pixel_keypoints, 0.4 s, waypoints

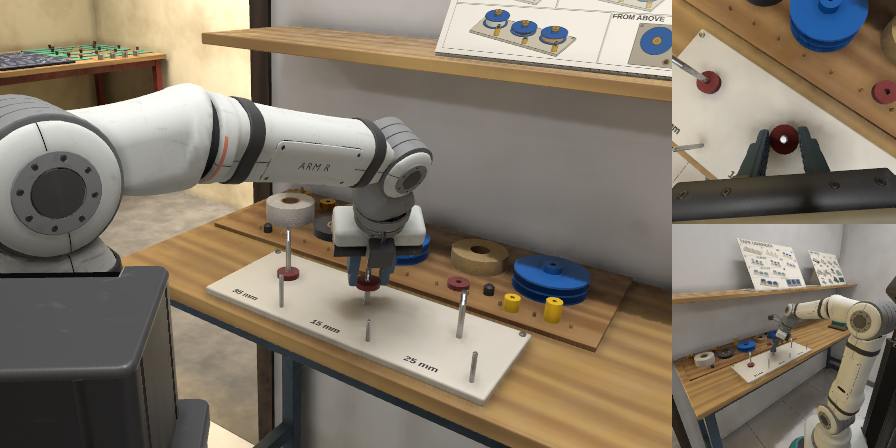R 45 70 848, -7 64 76, 99 -1 10, 32. Base. Camera 438, 3 -92 -38

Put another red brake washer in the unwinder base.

R541521514516601513545600511 B500500500
